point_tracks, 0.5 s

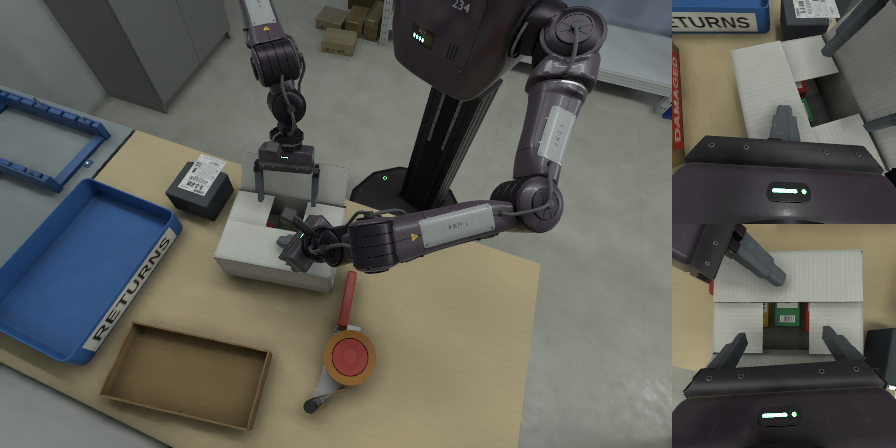R -110 -58 817, -6 85 52, -99 -10 4, 110. L -114 39 788, -61 1 79, 51 -75 41, 0. Base. Camera 834, 1 -48 -88
0: (285.9, 146.1, 0.754)
1: (314.9, 199.8, 0.814)
2: (258.2, 194.5, 0.819)
10: (313.5, 242.5, 0.693)
11: (285.2, 237.4, 0.792)
12: (279.9, 244.5, 0.784)
base: (0.000, 0.000, 0.000)

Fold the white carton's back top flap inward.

0: (293.9, 94.6, 0.745)
1: (322.3, 153.0, 0.805)
2: (265.1, 147.4, 0.811)
10: (313.9, 243.0, 0.694)
11: (285.7, 238.4, 0.793)
12: (280.5, 245.5, 0.785)
